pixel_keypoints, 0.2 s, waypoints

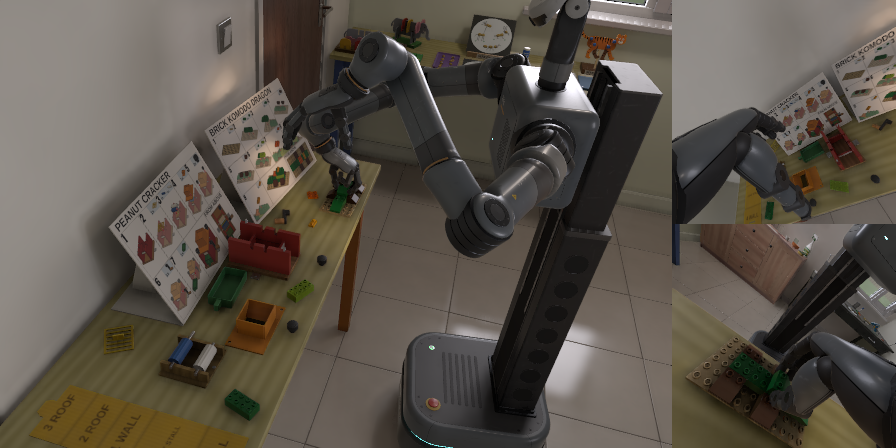R 24 -113 1734, -6 81 59, 95 22 -21, 26, tips 17 25 123, 25 68 124, 6 67 124, -14 43 56. L -35 -171 1171, -7 80 59, 99 12 -5, 96, tips 17 13 122, 29 -106 123, 6 -107 125, -18 -107 121. Camera 977, 7 -81 -59

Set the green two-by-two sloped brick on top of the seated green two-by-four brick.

R509391501501442500511444502t503527491i499487496m500487495r500500500 L485291500
